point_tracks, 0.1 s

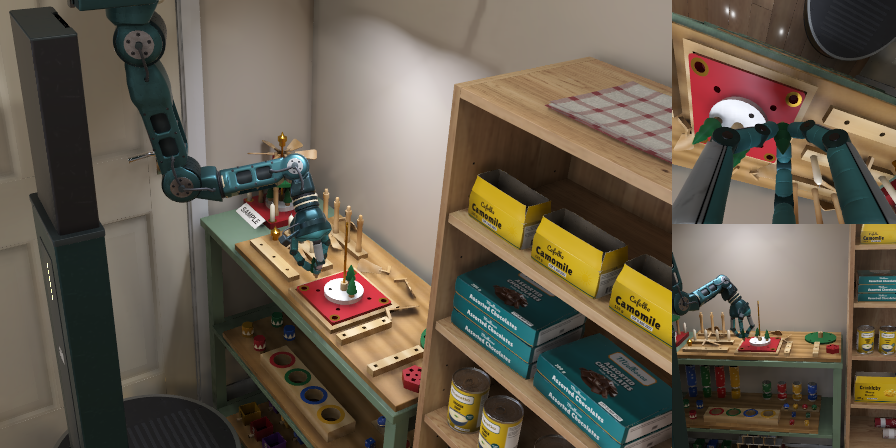R -53 100 2029, 7 85 52, -36 -46 81, 14, tips 0 -16 152, 12 7 152, -13 8 151. Base. Camera 1193, 4 -87 -50
0: (308.9, 222.2, 1.967)
1: (315.7, 267.7, 2.016)
2: (310.9, 260.7, 2.043)
3: (0.000, -0.016, 0.152)
4: (0.012, 0.007, 0.152)
5: (-0.013, 0.008, 0.151)
base: (0.000, 0.000, 0.000)

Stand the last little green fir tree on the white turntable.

0: (317.8, 227.8, 1.946)
1: (323.1, 272.9, 1.998)
2: (322.2, 268.3, 2.015)
3: (0.000, -0.008, 0.149)
4: (0.004, 0.000, 0.147)
5: (-0.005, 0.002, 0.147)
